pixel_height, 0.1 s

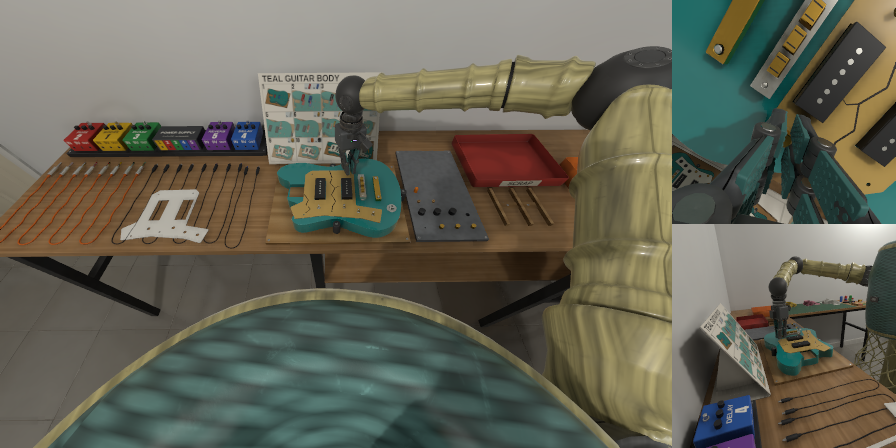R 41 539 611, 0 100 0, -94 0 -33, 8. Base. Head 7 55. Camera 636, 0 82 57, 100 0 0

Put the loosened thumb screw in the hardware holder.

R355163123500512500492 B500500500 E500500
